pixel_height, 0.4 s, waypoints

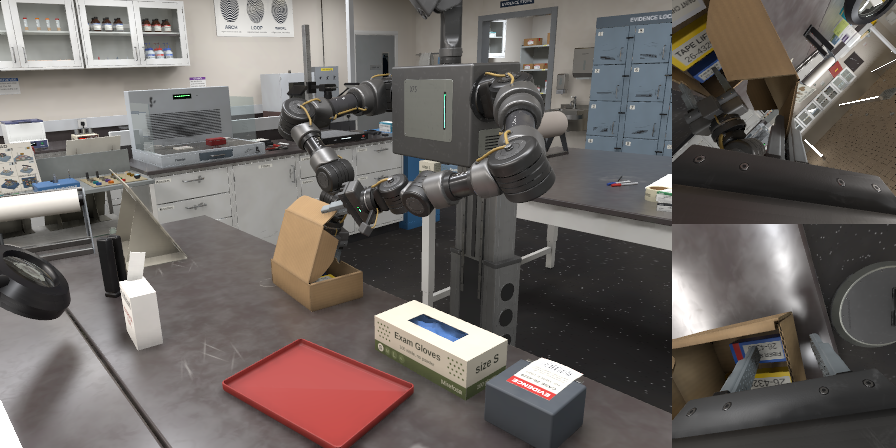R -63 550 1456, -24 97 5, 84 19 50, 70. L -34 343 1310, -82 30 49, -47 -83 -29, 2. Base. Camera 582, -1 28 96, 100 4 0

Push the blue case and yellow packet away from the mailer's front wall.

R321267031500500500500 L327210239501500500498 B500500500
